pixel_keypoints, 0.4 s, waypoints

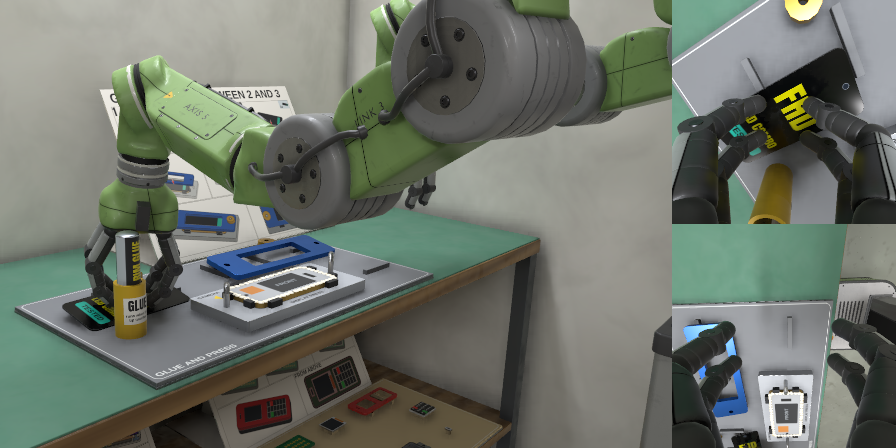R 85 -49 1103, -4 97 24, 76 18 -62, 86, tips 18 -51 146, 18 51 147, -18 51 147, -18 -51 147. L -262 84 891, -20 92 35, 92 5 39, 32, tips 18 24 147, 18 -24 147, -18 -24 146, -18 24 147. Base. Camera 1192, 4 -97 -24

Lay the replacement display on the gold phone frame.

R557338500525444501581460499t500500500i500500500m500500500r500500500 L296462518316594511271597510t500500500i500500500m500500500r500500500 B500500500
